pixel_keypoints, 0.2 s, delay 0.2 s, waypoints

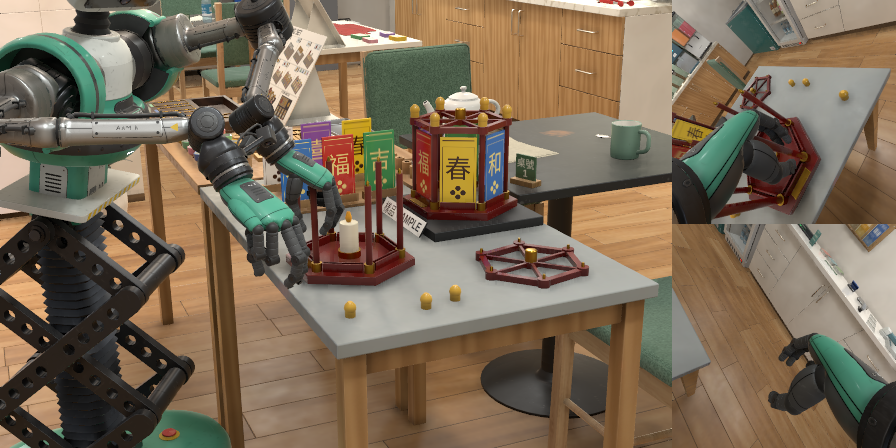R -84 68 1332, 4 95 30, 77 16 -62, 50, tips 15 14 124, 24 79 125, 6 80 125, -10 40 66, -22 39 59. L -40 3 1673, 3 94 34, -99 -3 16, 24, tips 15 -27 124, 23 -66 125, 6 -67 125, -10 -40 66, -22 -39 59. Base. Camera 1398, -3 -95 -32

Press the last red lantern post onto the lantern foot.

R434448500421562501459578499t500499500i500500500m500501500r500500500l500500500 L473379495462478495490478494t500500500i501501500m500500500r500499500l500500500 B500500500
